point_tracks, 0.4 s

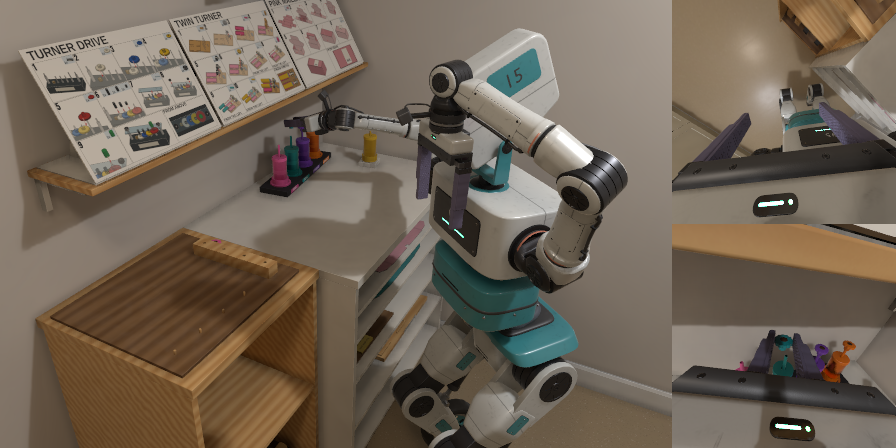R -153 -355 1999, -70 -9 71, 69 -35 64, 33. L 205 -34 1157, 0 88 48, -34 -45 82, 128. Base. Camera 876, 0 -88 -48
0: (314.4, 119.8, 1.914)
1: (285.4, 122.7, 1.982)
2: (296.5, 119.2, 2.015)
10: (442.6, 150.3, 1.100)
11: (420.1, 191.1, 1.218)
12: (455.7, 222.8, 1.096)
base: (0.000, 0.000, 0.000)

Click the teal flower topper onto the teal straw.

0: (313.8, 123.7, 1.943)
1: (286.5, 126.1, 2.014)
2: (295.2, 123.3, 2.041)
10: (442.4, 150.4, 1.100)
11: (419.9, 191.2, 1.218)
12: (455.5, 222.9, 1.096)
